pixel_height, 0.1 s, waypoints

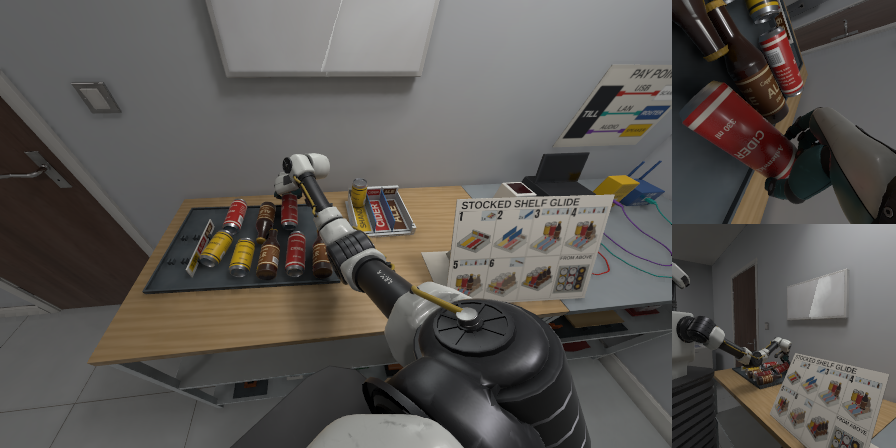R -167 524 677, -4 86 51, -100 0 -8, 34, tips 15 13 124, 16 80 125, 6 44 67, -10 40 60, -21 40 54. Base. Head -40 43. Camera 602, 1 70 71, 100 -2 0

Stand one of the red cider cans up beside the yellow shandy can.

R286190118500500500486t501517498i500484498m500500497r500501497l500500498 B500500500 E501500
